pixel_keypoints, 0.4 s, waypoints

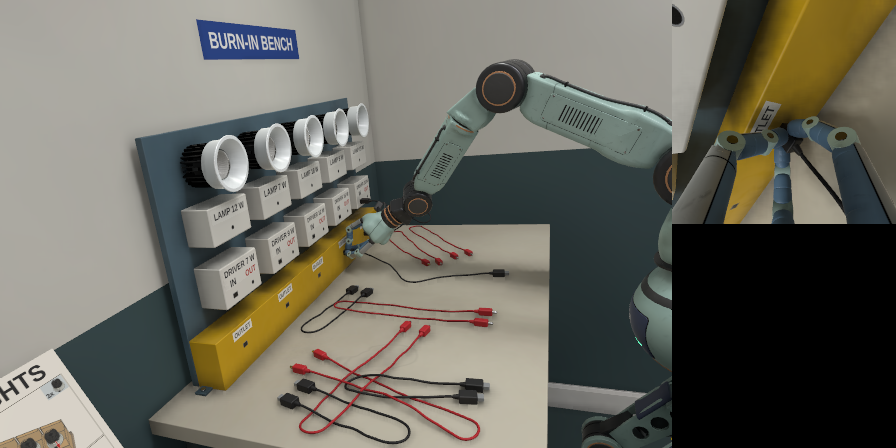R 38 69 1372, -67 54 50, 61 79 -3, 8, tips 0 -4 141, 14 5 145, -15 7 144. Base. Camera 1298, -13 -95 -27

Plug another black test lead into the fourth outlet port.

R543501500508527500516543500t500498500i502501500m498501500 B500500500
